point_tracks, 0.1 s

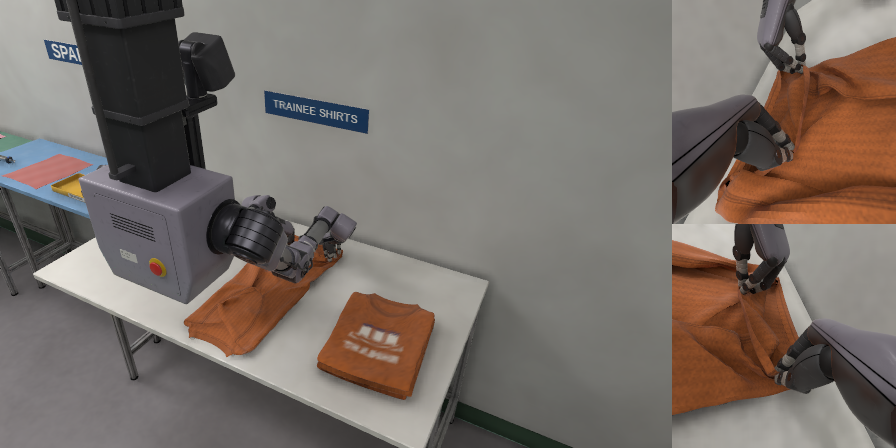R -28 127 1810, -1 85 53, -37 -50 79, 0, tips 13 41 125, 20 48 125, 5 49 126, -11 47 122, -28 48 109. L -197 96 1861, -2 85 53, -97 11 -21, 0, tips 13 -40 125, 21 -49 125, 5 -47 125, -11 -47 121, -28 -48 110. Base. Camera 1900, 2 -85 -53
0: (327.9, 229.8, 1.746)
1: (328.7, 258.0, 1.802)
2: (326.8, 255.1, 1.818)
3: (0.013, 0.041, 0.125)
4: (0.020, 0.048, 0.125)
5: (0.005, 0.049, 0.126)
6: (-0.011, 0.047, 0.122)
7: (-0.028, 0.048, 0.109)
10: (283.1, 221.5, 1.797)
11: (281.7, 248.0, 1.858)
12: (286.9, 247.4, 1.863)
13: (0.013, -0.040, 0.125)
14: (0.021, -0.049, 0.125)
15: (0.005, -0.047, 0.125)
16: (-0.011, -0.047, 0.121)
17: (-0.028, -0.048, 0.110)
base: (0.000, 0.000, 0.000)

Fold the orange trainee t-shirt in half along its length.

0: (327.8, 229.0, 1.744)
1: (328.5, 257.3, 1.799)
2: (326.7, 254.4, 1.815)
3: (0.019, 0.073, 0.108)
4: (0.019, 0.030, 0.116)
5: (0.005, 0.039, 0.120)
6: (-0.010, 0.047, 0.122)
10: (283.1, 220.8, 1.795)
11: (281.7, 247.4, 1.857)
12: (286.8, 246.7, 1.861)
13: (0.020, -0.073, 0.108)
14: (0.019, -0.031, 0.116)
15: (0.005, -0.039, 0.121)
